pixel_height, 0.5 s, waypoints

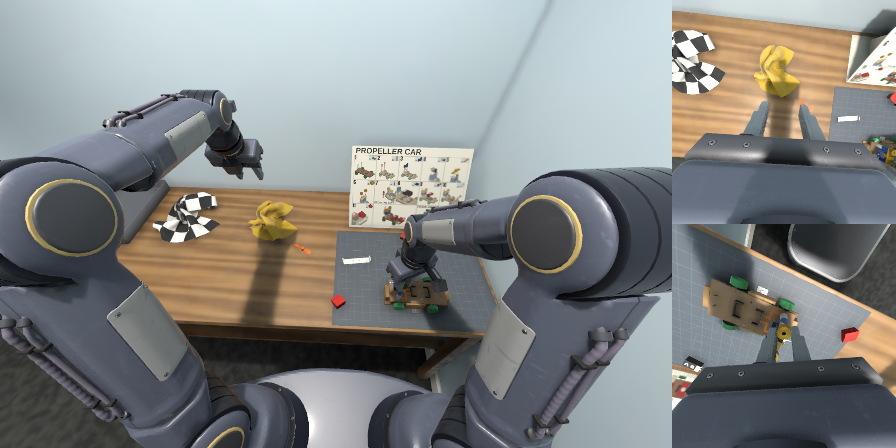R 183 606 324, 0 100 0, -91 0 -42, 19. L -225 397 528, 2 91 41, 100 0 -5, 43. Base. Camera 728, 0 75 67, 100 0 0

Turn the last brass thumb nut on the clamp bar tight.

R403283122500500500514 L249173330 B500500500
